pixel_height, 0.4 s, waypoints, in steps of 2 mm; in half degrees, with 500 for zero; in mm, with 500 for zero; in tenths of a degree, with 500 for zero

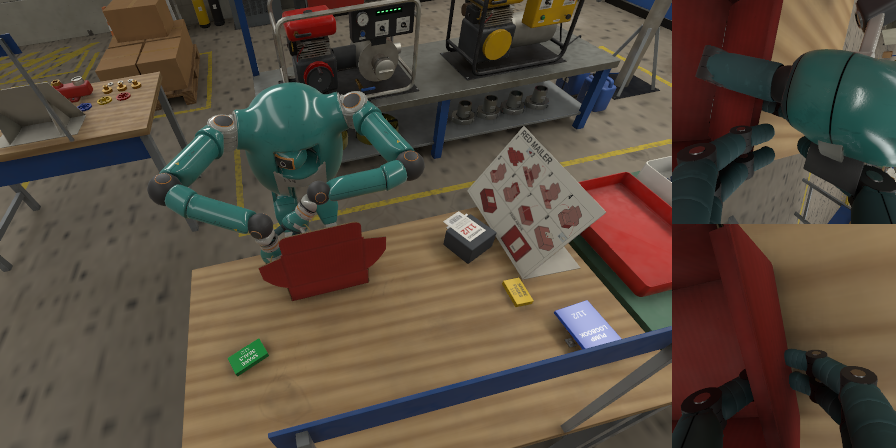R -238 981 697, 14 99 0, -99 14 -9, 4, tips 0 -13 144, 12 7 144, -12 10 144. L -262 908 740, -65 68 -34, -61 -73 -30, 20, tips 0 21 146, 12 -16 145, -12 -15 146. Base. Camera 1812, -6 73 68, 100 8 0

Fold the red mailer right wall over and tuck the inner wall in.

R286272415500500499496t500519490i500488495m500486494 L276248452501500500536t500500500i500467504m500461503 B500500500
